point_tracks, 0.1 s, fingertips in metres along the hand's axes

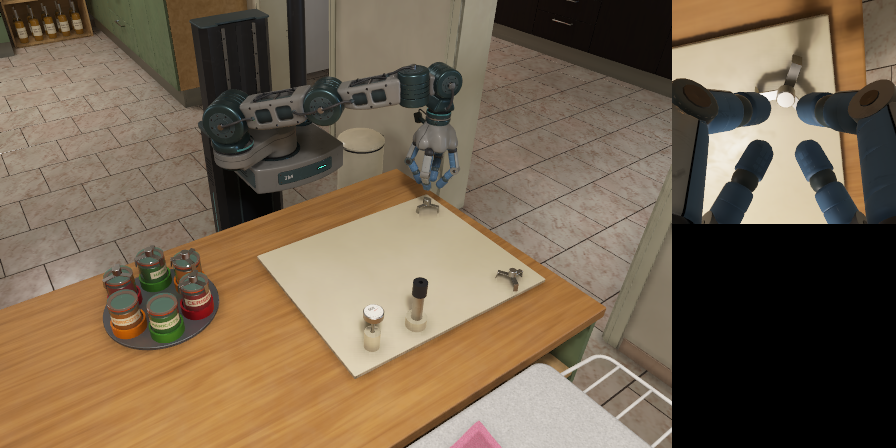R 243 -114 1440, -2 85 53, 91 24 -34, 32, tips 0 -26 157, 25 0 157, 0 25 157, -25 0 157. Base. Camera 847, 0 -81 -58
0: (434.7, 135.5, 1.376)
1: (419.4, 176.7, 1.449)
2: (439.1, 181.0, 1.431)
3 thumb: (0.000, -0.026, 0.157)
4 index: (0.025, 0.000, 0.157)
5 middle: (0.000, 0.025, 0.157)
6 ring: (-0.025, 0.000, 0.157)
base: (0.000, 0.000, 0.000)

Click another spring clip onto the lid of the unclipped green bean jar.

0: (434.5, 135.4, 1.376)
1: (419.4, 176.7, 1.448)
2: (439.2, 180.9, 1.430)
3 thumb: (0.000, -0.027, 0.157)
4 index: (0.027, 0.000, 0.158)
5 middle: (0.000, 0.026, 0.157)
6 ring: (-0.025, 0.000, 0.156)
